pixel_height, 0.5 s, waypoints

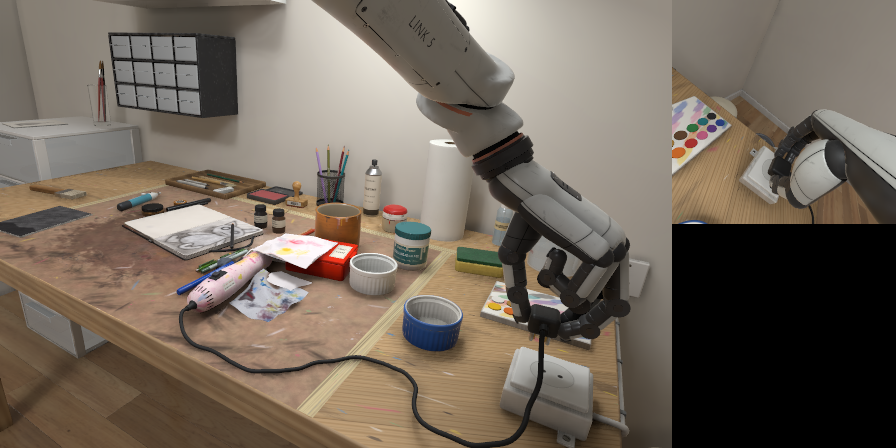R 269 274 449, 0 100 0, 90 0 -43, 27, tips 22 41 176, 33 90 178, 9 90 177, -14 60 79, -31 59 72. Camera 392, 2 35 94, 100 -4 0

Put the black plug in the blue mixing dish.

R444274111501444500485t504537486i497478493m499483492r500500500l501500500
